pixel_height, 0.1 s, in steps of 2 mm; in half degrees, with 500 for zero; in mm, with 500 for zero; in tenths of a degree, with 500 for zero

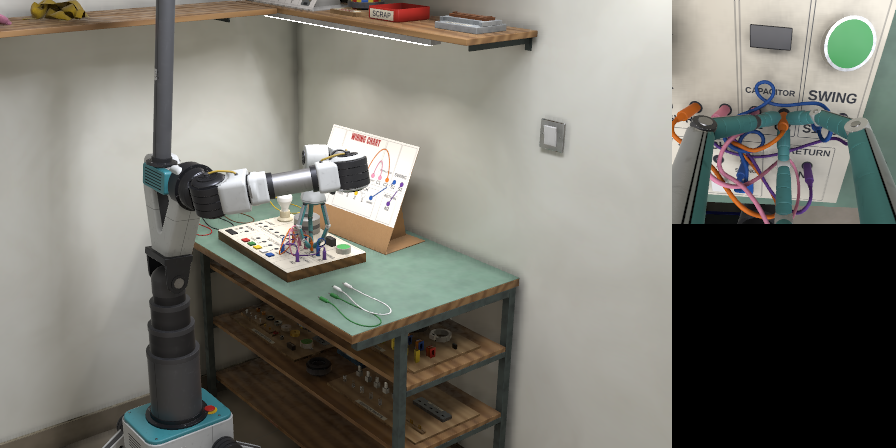R -80 1054 2723, -4 100 -2, 16 -1 -99, 7, tips 0 -10 199, 8 5 199, -9 5 199. Base. Camera 1935, 0 34 94, 100 0 0

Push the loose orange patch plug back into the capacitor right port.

R311242444501500498501t500499500i501501500m499501500
